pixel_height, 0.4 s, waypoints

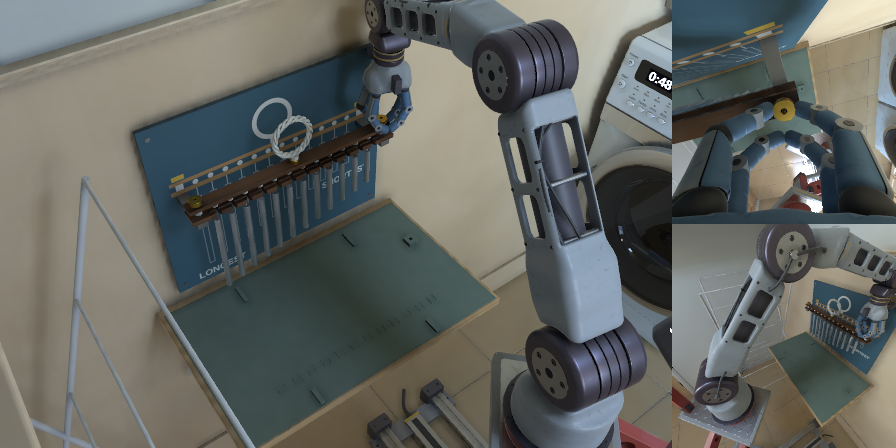R 94 810 1096, 0 100 1, 94 0 35, 19, tips 18 -17 146, 18 18 146, -18 7 143, -18 -6 143. Base. Camera 1165, -1 71 70, 100 1 0

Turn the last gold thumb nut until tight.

R376121355500604501486t500504499i500494498m500504501r500496502 B500500500
